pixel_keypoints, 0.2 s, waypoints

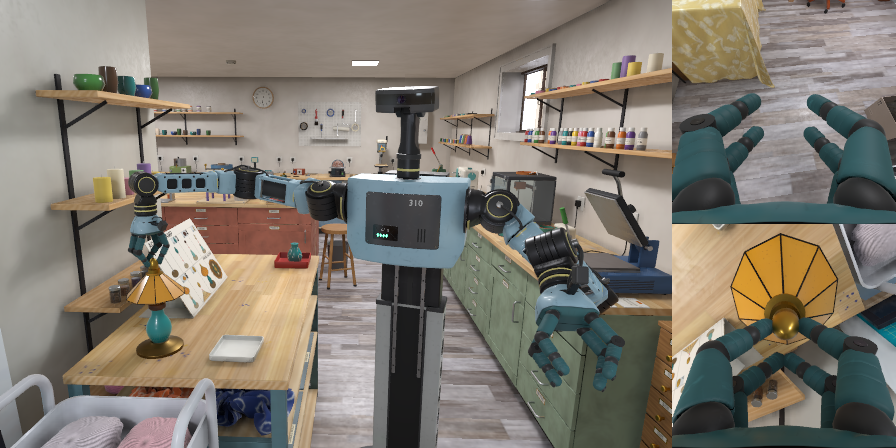R -535 104 1260, -1 98 21, -59 17 -79, 20, tips 18 -16 130, 19 20 131, -19 6 127, -19 -6 127. L 341 208 611, -14 73 -66, -99 -4 16, 41, tips 18 29 131, 19 -29 131, -19 -29 131, -19 29 131. Base. Camera 1441, 1 -98 -21

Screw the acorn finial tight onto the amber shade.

R313490504321551497312553511t500513495i500477490m500491495r500510495 L724612500t500500500i500500500m500500500r500500500 B500500500
